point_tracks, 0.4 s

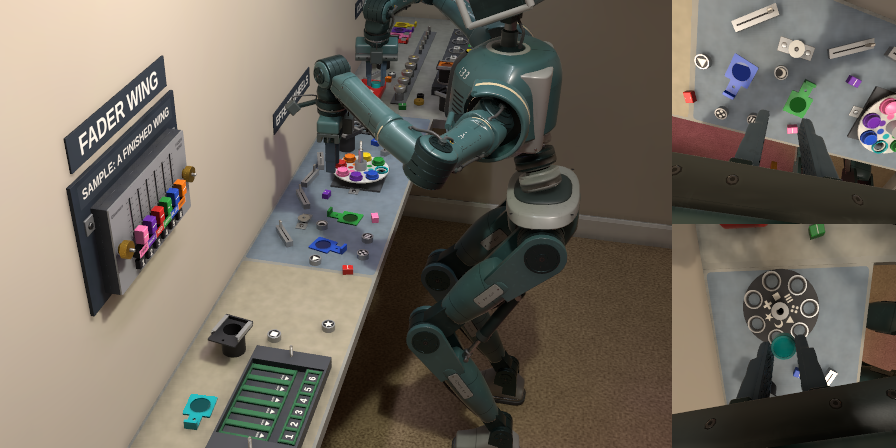R 108 -386 2300, 1 75 66, 100 2 -4, 24. L -7 -134 1853, 0 85 53, 18 -52 83, 32. Base. Camera 1885, 0 -85 -53
0: (375.9, 39.8, 2.221)
1: (366.7, 79.4, 2.301)
2: (383.3, 79.6, 2.299)
10: (331.4, 110.6, 1.789)
11: (333.9, 155.8, 1.875)
12: (329.5, 167.0, 1.831)
base: (0.000, 0.000, 0.000)

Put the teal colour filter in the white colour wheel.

0: (379.0, 53.5, 2.137)
1: (370.6, 94.6, 2.214)
2: (383.9, 94.2, 2.216)
10: (331.4, 110.4, 1.790)
11: (333.9, 155.8, 1.875)
12: (329.6, 166.8, 1.832)
